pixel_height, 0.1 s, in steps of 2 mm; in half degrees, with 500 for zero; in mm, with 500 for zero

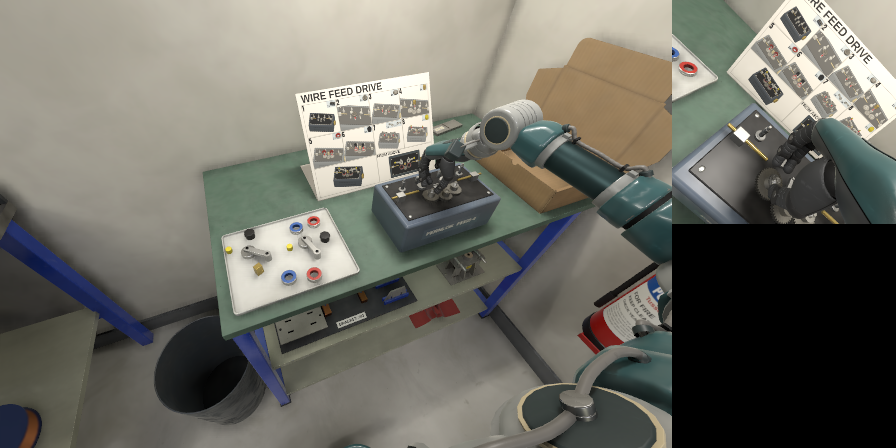R 228 437 526, 1 100 0, -52 1 86, 19, tips 14 28 125, 24 61 126, 6 62 125, -10 43 56, -22 42 51. Camera 1441, 0 74 67, 100 0 0

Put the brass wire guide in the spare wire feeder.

R416180512500496500516t501494500i500509500m500509501r500498505l500498505
